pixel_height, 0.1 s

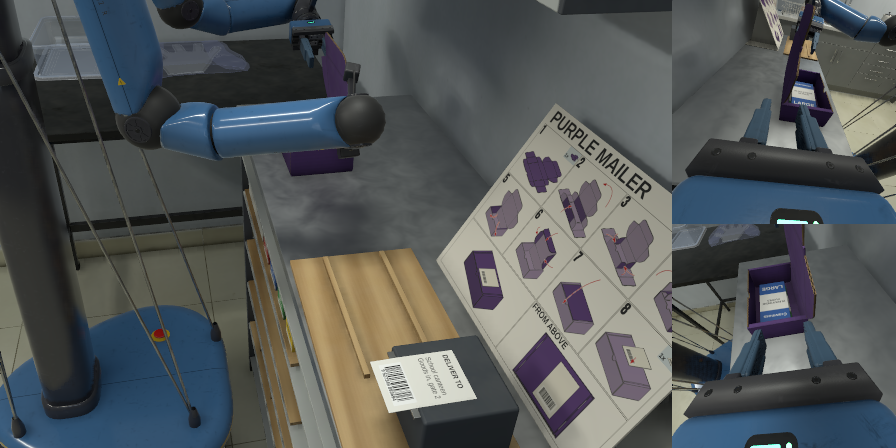R 22 522 1082, -13 52 85, 98 -8 20, 54. L -13 512 1441, 26 26 -93, -97 2 -26, 36. Base. Camera 637, 2 55 84, 100 -4 0

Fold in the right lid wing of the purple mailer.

R356133122527505500500 L320058125500500500500 B500500500
